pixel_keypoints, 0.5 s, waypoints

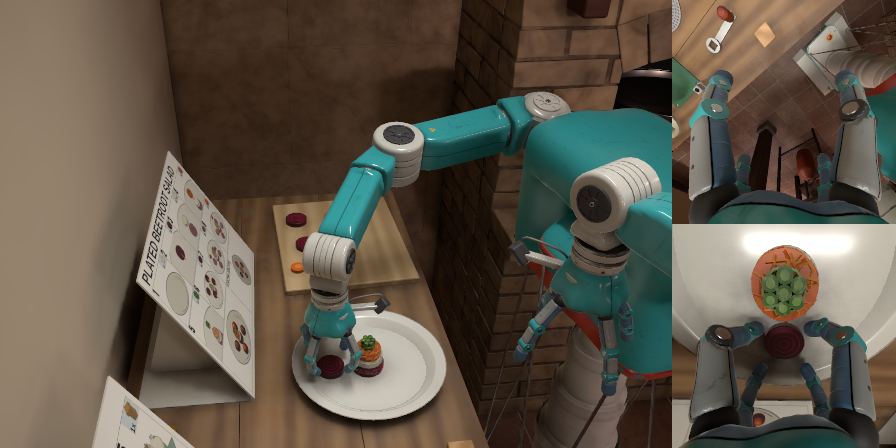R -9 230 1121, 0 84 54, -61 43 -66, 61, tips 0 -37 123, 37 0 124, 0 37 123, -37 0 123. L 296 148 803, 0 84 54, -24 -53 82, 126, tips 0 73 123, 73 0 123, 0 -73 123, -73 0 123. Base. Camera 835, 0 -84 -54

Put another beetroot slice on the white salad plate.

R492542537507605536478642534t500498500i503500500m500502500r497500500 L757560500706621500770740500 B500500500
